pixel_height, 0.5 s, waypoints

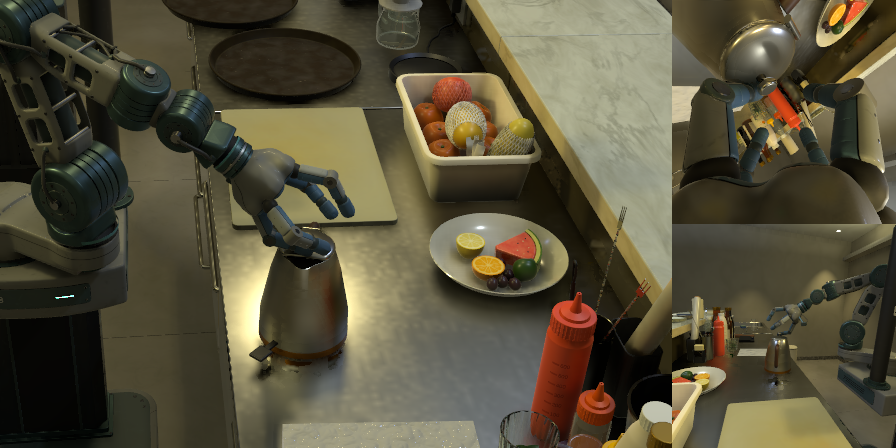R 32 943 1387, 79 60 -9, 60 -80 -7, 75, tips 0 -47 158, 46 0 157, 0 46 157, -46 0 157. Camera 1169, 3 56 83, 100 -5 0

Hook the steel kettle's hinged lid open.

R325205256500500500501t500500499i500500500m500500500r500500500
